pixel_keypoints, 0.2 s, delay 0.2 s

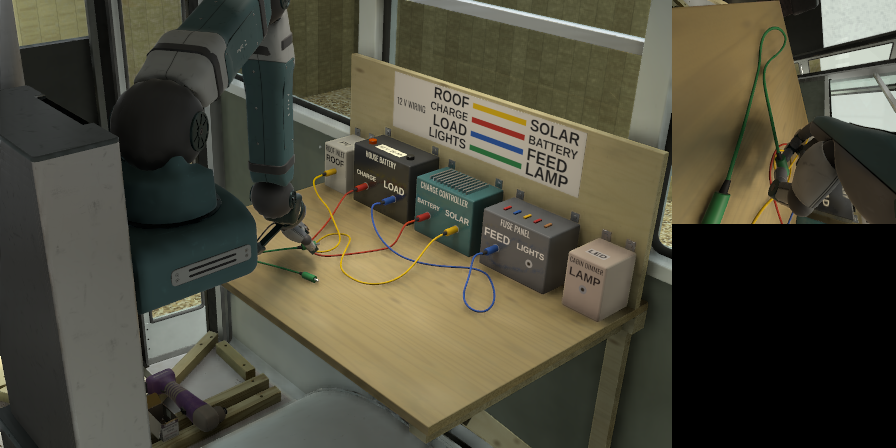R -47 46 1682, 55 62 55, -37 -41 83, 3, tips 17 33 107, 19 57 108, 7 45 63. Base. Camera 806, 1 -90 -44

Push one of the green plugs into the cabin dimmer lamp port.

R447472490486533490483527487t501508496i501492495m500500500 B500500500
